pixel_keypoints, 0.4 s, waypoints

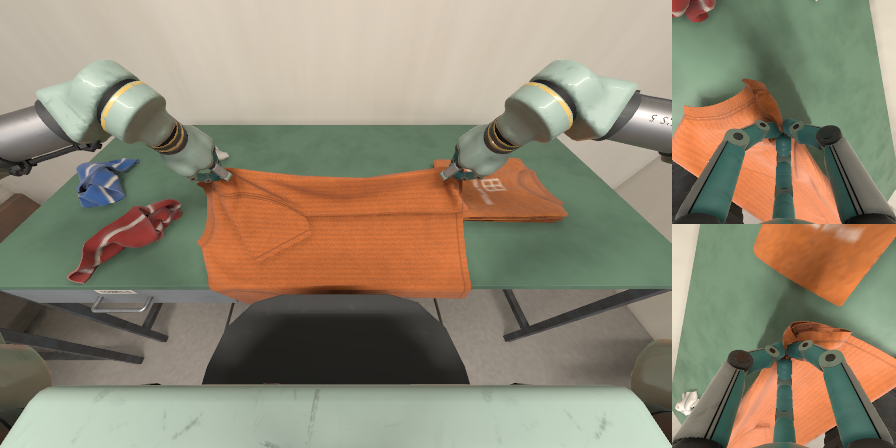R 275 -124 525, -1 13 99, 1 99 -13, 3, tips 0 -6 146, 8 7 146, -10 7 143. L -277 -122 524, 0 14 99, 0 -99 14, 3, tips 0 6 146, 4 -10 145, -10 -6 141. Base. Head 0 52. Camera 1334, 0 -61 -79

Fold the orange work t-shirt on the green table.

R628383651601401622603431616t500532475i465477463m528483475 L368385650395403621394432615t500469477i468526464m525514479 B500500500 E499500
